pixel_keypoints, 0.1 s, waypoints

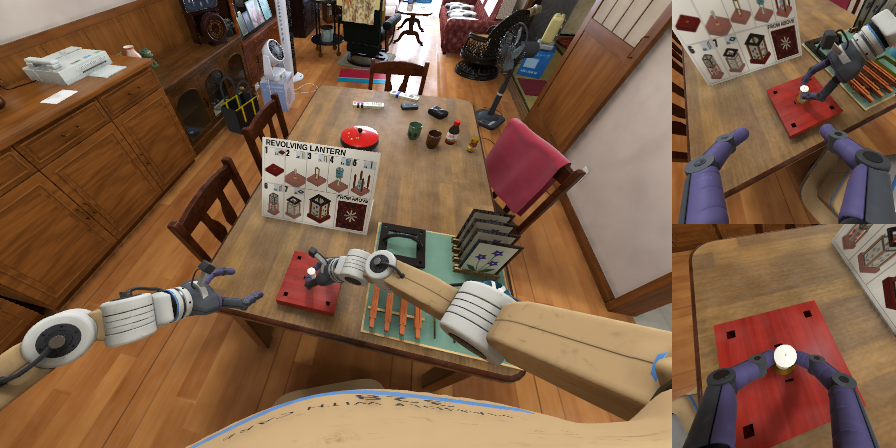R -73 150 785, -52 21 83, 54 -67 51, 16, tips 0 -16 145, 0 17 146. L -223 142 621, 45 -3 89, 80 47 -38, 83, tips 0 50 146, 0 -49 147. Base. Head -9 51. Camera 1505, 0 -63 -78

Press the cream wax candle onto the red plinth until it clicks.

R494564493473573498477565489t500527486i500460475 L361608500422606498392569502t500501500i500499500 B500500501 E496503
